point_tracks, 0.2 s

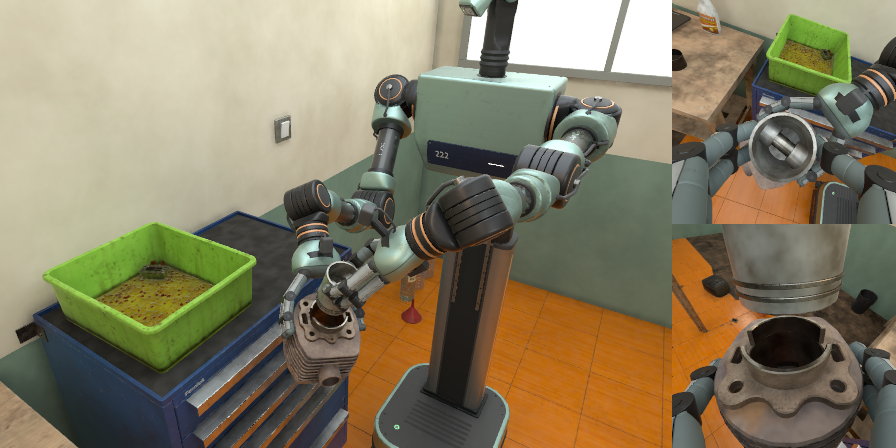R -17 170 781, 15 91 -39, -93 0 -36, 111, tips 0 -62 147, 12 67 146, -12 67 147. L 10 85 697, -68 43 60, 32 -56 76, 45, tips 0 31 144, 12 -30 146, -12 -31 146. Camera 1651, 1 -89 -46
0: (315.1, 257.2, 0.828)
1: (360.2, 320.3, 0.804)
2: (287.2, 326.7, 0.757)
3: (0.000, -0.062, 0.147)
4: (0.012, 0.067, 0.146)
5: (-0.012, 0.067, 0.147)
10: (402.0, 247.9, 0.625)
11: (347.8, 265.5, 0.722)
12: (334.5, 293.5, 0.673)
13: (0.000, 0.031, 0.144)
14: (0.012, -0.030, 0.146)
15: (-0.012, -0.031, 0.146)

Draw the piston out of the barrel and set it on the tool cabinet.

0: (315.7, 253.1, 0.827)
1: (356.7, 316.7, 0.801)
2: (291.8, 321.6, 0.758)
3: (0.000, -0.009, 0.143)
4: (0.012, 0.018, 0.146)
5: (-0.012, 0.018, 0.146)
10: (403.1, 246.1, 0.626)
11: (347.4, 266.9, 0.717)
12: (337.1, 288.5, 0.679)
13: (0.000, -0.015, 0.121)
14: (0.012, 0.008, 0.130)
15: (-0.012, 0.008, 0.129)
